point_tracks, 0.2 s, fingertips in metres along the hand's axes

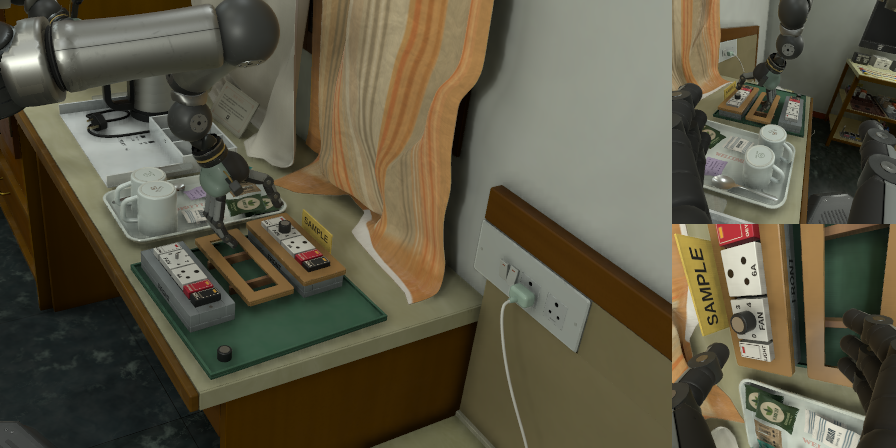R -159 -11 1615, 40 73 56, -79 58 -19, 96, tips 0 -58 145, 23 56 147, 0 56 147, -23 56 146. L -476 -333 1720, 64 50 -59, -74 20 -64, 126, tips 0 76 145, 23 -74 147, 0 -74 147, -23 -74 147. Camera 927, 8 -85 -52
0: (220.0, 168.3, 1.548)
1: (275.2, 199.3, 1.626)
2: (225.1, 235.2, 1.604)
3 thumb: (0.000, -0.058, 0.145)
4 index: (0.023, 0.056, 0.147)
5 middle: (0.000, 0.056, 0.147)
6 ring: (-0.023, 0.056, 0.146)
10: (69.7, 34.2, 1.791)
11: (62.4, 59.2, 1.673)
12: (129.8, 53.7, 1.767)
13 thumb: (0.000, 0.076, 0.145)
14 index: (0.023, -0.074, 0.147)
15 middle: (0.000, -0.074, 0.147)
16 ring: (-0.023, -0.074, 0.147)

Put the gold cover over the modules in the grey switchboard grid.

0: (220.3, 173.4, 1.554)
1: (275.2, 203.8, 1.633)
2: (225.2, 239.9, 1.610)
4 index: (0.023, 0.056, 0.146)
5 middle: (0.000, 0.057, 0.147)
10: (69.6, 34.2, 1.791)
11: (62.4, 59.3, 1.674)
12: (129.8, 53.7, 1.767)
